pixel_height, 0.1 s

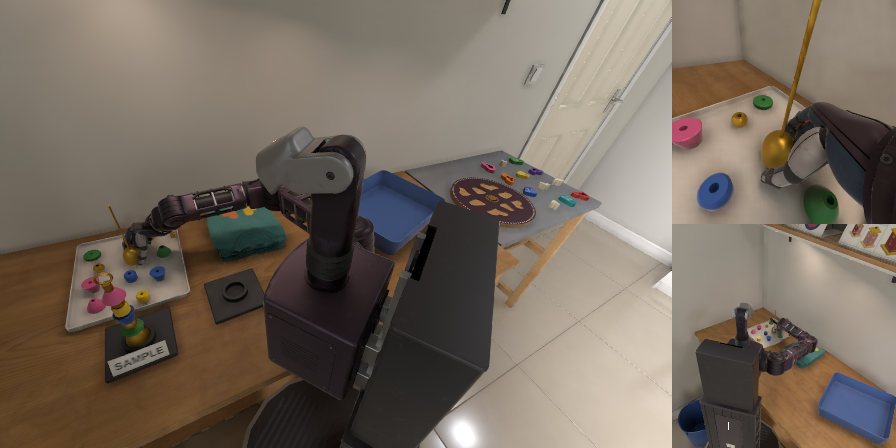R -495 636 578, -29 87 -40, -80 0 60, 39, tips 13 4 104, 13 75 105, 5 37 63, -8 33 56, -18 33 50. Base. Camera 656, 6 63 77, 100 -10 0

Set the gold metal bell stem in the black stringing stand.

R132254020500500500491t500506500i500494500m500500500r500500500l500500500 B500500500
